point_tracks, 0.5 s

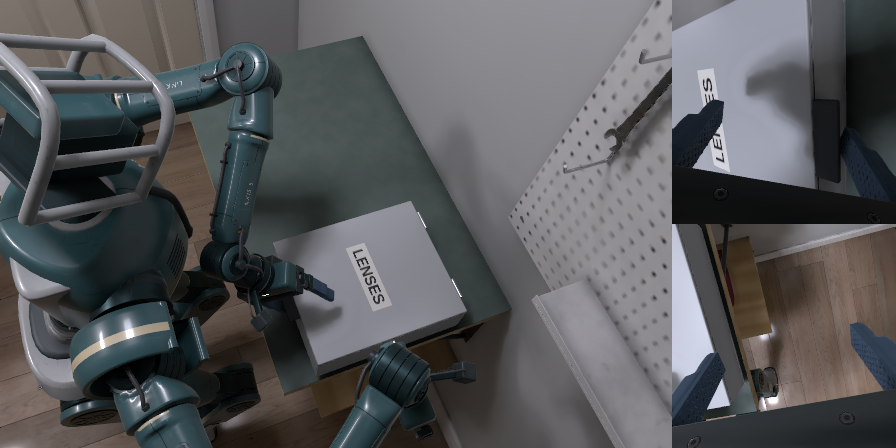R 113 265 908, 16 38 91, 36 84 -42, 110. L -60 141 1075, 56 40 73, -83 25 50, 101. Base. Camera 1119, 7 -48 -87
0: (402.7, 383.1, 0.799)
1: (390.7, 354.6, 0.935)
2: (424.9, 434.7, 0.880)
10: (260.2, 278.0, 0.988)
11: (277.1, 305.3, 1.105)
12: (329.7, 292.9, 1.045)
base: (0.000, 0.000, 0.000)

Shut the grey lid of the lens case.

10: (260.7, 280.7, 0.998)
11: (277.3, 307.4, 1.116)
12: (329.4, 295.3, 1.056)
